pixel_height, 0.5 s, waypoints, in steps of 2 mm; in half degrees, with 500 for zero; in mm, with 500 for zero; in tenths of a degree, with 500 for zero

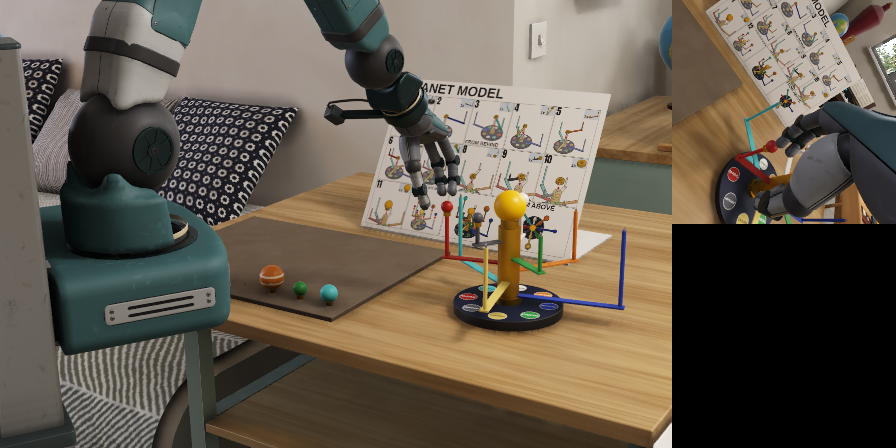R 131 368 1378, 19 98 -9, 52 -3 85, 55, tips 15 13 125, 24 83 126, 6 82 125. Base. Camera 1372, -1 29 96, 100 3 0

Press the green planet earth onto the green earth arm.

R370224476504495510481t500512499i500490499m500489499 B500500500
